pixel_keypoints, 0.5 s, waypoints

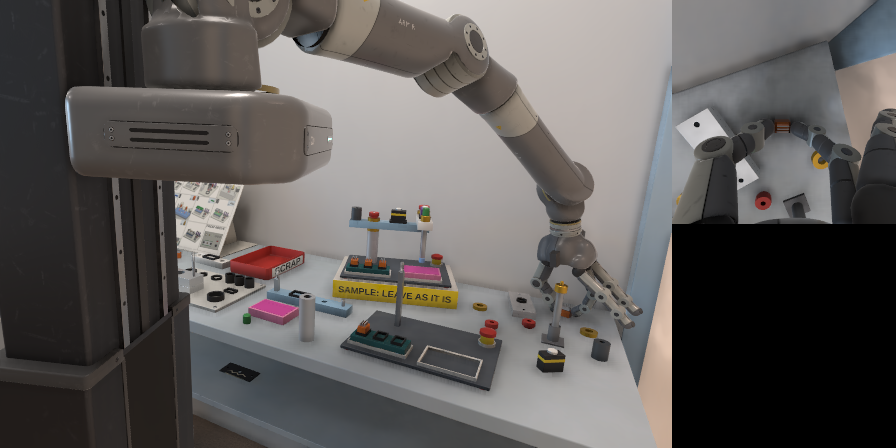R 519 183 941, 17 94 28, 65 10 -75, 22, tips 0 -26 175, 30 121 160, 0 19 176, -30 123 158. Base. Camera 385, 4 -98 -21

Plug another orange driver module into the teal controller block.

R728543497725615487735618504t500522492i500487510m500473488r500485510 B500500500
